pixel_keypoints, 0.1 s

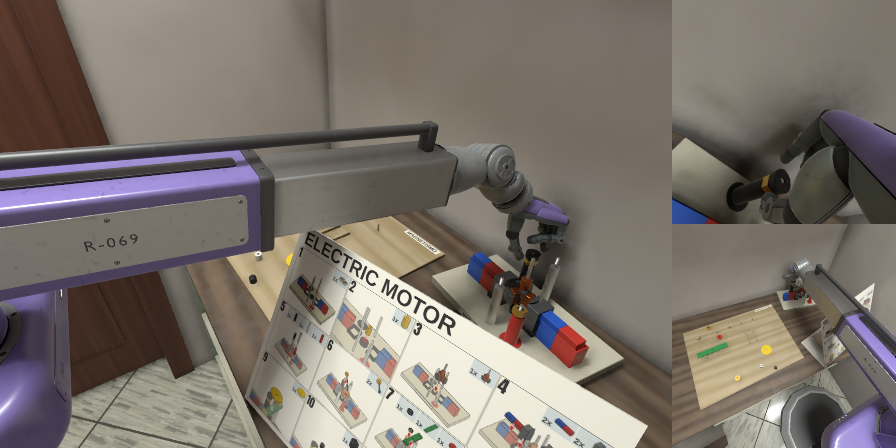R 369 48 744, 16 88 46, 95 -27 18, 20, tips 15 21 121, 14 75 123, 7 37 86, -9 32 78, -18 32 70. Base. Camera 584, -3 -82 -57

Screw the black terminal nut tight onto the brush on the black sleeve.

R701452494687542498702534497t500501500i500500500m500499500r500500499l500500501 B500500500
